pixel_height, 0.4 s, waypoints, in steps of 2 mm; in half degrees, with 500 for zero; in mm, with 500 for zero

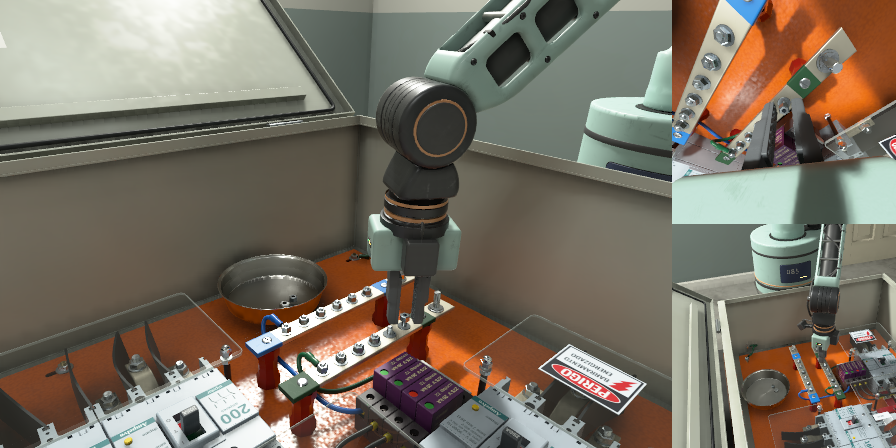R 84 309 438, 0 100 0, 100 0 6, 16. Camera 1005, 1 39 92, 100 -2 0

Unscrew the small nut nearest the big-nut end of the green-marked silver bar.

R403325348500452500488
